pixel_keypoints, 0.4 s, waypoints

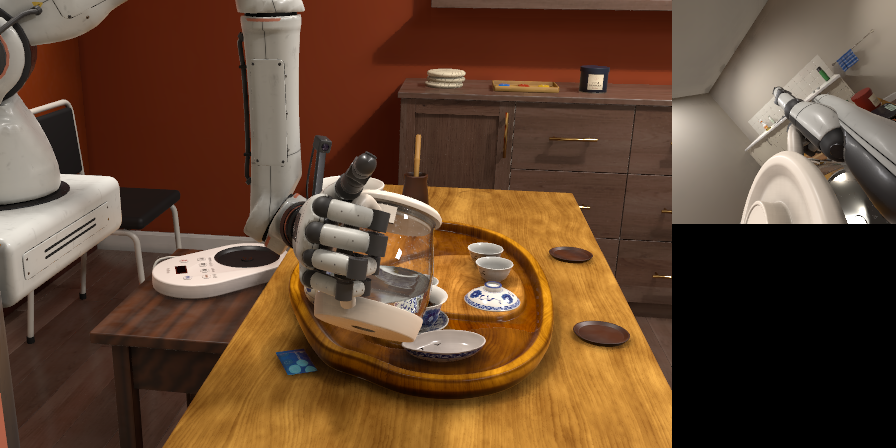R 97 17 886, 89 19 -41, -41 -2 -91, 0, tips 92 136 113, 31 60 83, 7 67 87, -18 78 97, -41 68 103. Camera 517, 1 -95 -30

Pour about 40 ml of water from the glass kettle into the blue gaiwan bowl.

R496472512593506513587503513t500500500i501502498m500500498r500500499l500500499
